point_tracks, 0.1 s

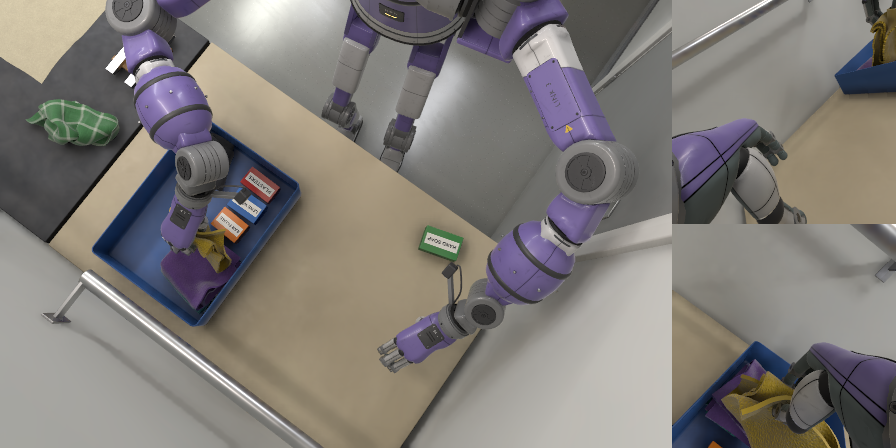R -278 26 1150, -2 18 98, -57 81 -16, 5, tips 17 39 123, 22 60 124, 4 59 125, -12 56 121. L 128 233 1153, -21 28 93, 80 -50 33, 66, tips 15 -6 124, 21 -87 125, 4 -87 125, -13 -87 122. Base. Camera 1302, 0 -15 -99
0: (181.2, 225.4, 1.032)
1: (199.4, 230.9, 1.152)
2: (191.7, 241.2, 1.148)
3: (0.017, 0.039, 0.123)
4: (0.022, 0.060, 0.124)
5: (0.004, 0.059, 0.125)
6: (-0.012, 0.056, 0.121)
10: (420.1, 333.5, 1.041)
11: (415.3, 327.8, 1.168)
12: (382.4, 352.1, 1.139)
13: (0.015, -0.006, 0.124)
14: (0.021, -0.087, 0.125)
15: (0.004, -0.087, 0.125)
16: (-0.013, -0.087, 0.122)
base: (0.000, 0.000, 0.000)

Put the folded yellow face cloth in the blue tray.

0: (182.7, 226.2, 1.044)
1: (200.8, 231.3, 1.163)
2: (194.9, 239.4, 1.161)
3: (0.018, 0.064, 0.111)
4: (0.020, 0.045, 0.118)
5: (0.004, 0.050, 0.121)
6: (-0.012, 0.055, 0.121)
10: (420.1, 333.5, 1.041)
11: (415.4, 327.7, 1.168)
12: (382.3, 352.2, 1.139)
14: (0.021, -0.088, 0.125)
16: (-0.013, -0.088, 0.122)
